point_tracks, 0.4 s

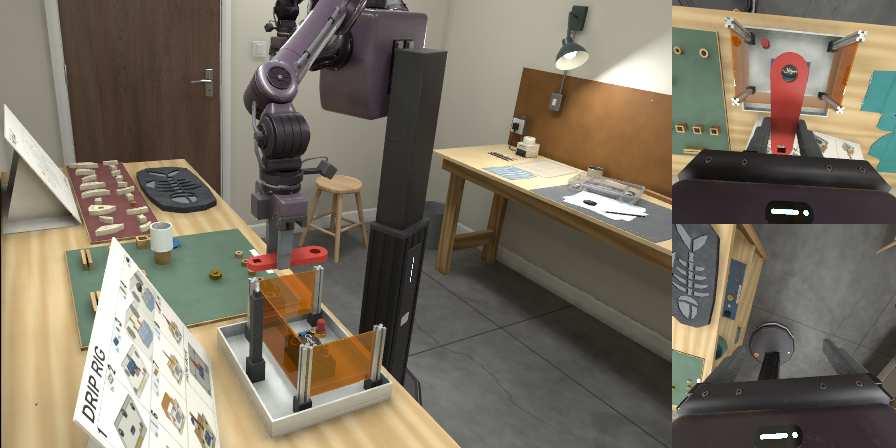R -182 -533 1896, -8 92 39, 58 -28 77, 110. L -98 54 907, -8 92 39, 48 38 -79, 36. Base. Camera 655, 8 -92 -39
0: (284.9, 36.2, 1.850)
1: (271.2, 73.2, 1.846)
2: (295.2, 70.9, 1.946)
10: (279.9, 188.0, 0.861)
11: (283.6, 262.3, 0.885)
12: (270.6, 248.2, 0.929)
base: (0.000, 0.000, 0.000)

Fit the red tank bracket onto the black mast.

0: (284.8, 36.2, 1.849)
1: (271.2, 73.1, 1.846)
2: (295.1, 70.9, 1.946)
10: (281.2, 198.7, 0.859)
11: (280.7, 268.0, 0.897)
12: (276.0, 262.8, 0.913)
